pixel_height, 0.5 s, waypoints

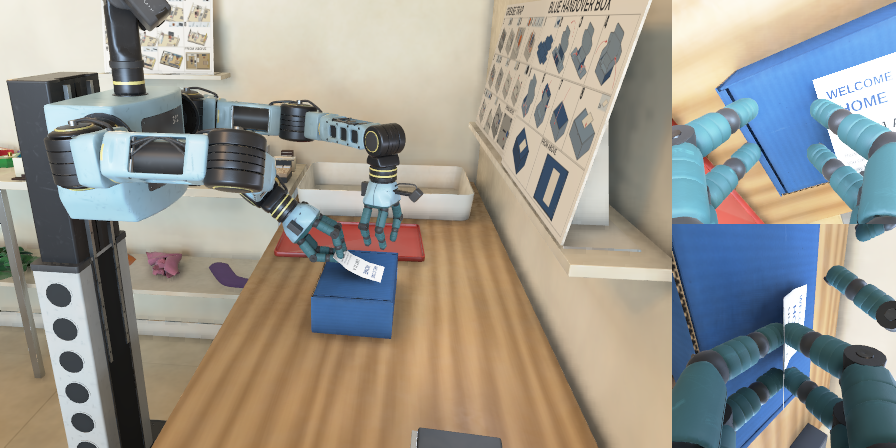R 8 466 1081, 78 62 -12, 61 -79 -9, 0, tips 18 -5 131, 19 6 131, -19 5 130, -19 -6 130. L 102 454 1135, 0 100 0, -52 0 -86, 34, tips 19 25 131, 19 -25 131, -19 -25 131, -19 25 131. Base. Camera 592, 0 35 94, 100 -1 0

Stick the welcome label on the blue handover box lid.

R336256112499500494501t500512494i500479487m500484492r500515491 L373254118500500500499t500500500i500500500m500500500r500500500 B500500500
